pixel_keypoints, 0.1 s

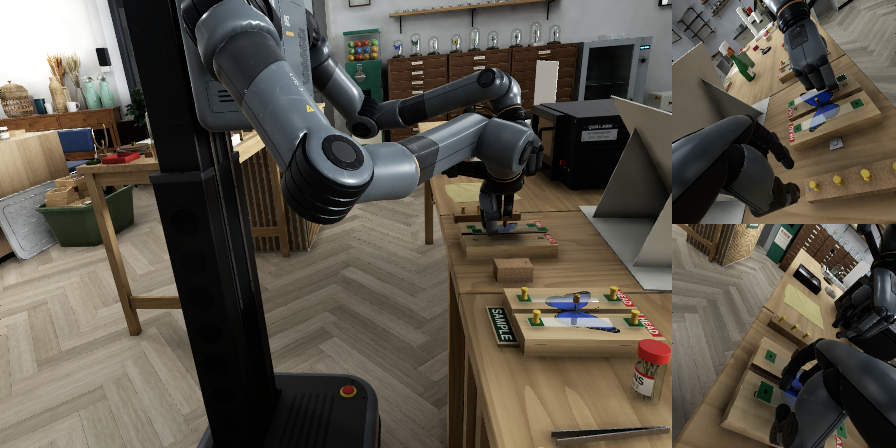R 309 14 887, 9 93 35, 30 -36 89, 8, tips 17 29 108, 25 61 109, 6 45 65, -13 42 58. L 419 -100 1027, 8 93 35, -21 -33 92, 8, tips 17 -29 124, 25 -63 125, 6 -44 75, -13 -41 67. Base. Camera 395, -8 -93 -35

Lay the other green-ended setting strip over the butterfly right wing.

R653425503651515507651510499t501504498i500496497m500500500r500500500 L681357500674431503683438497t500500500i500500500m500500500r500500500 B500500500
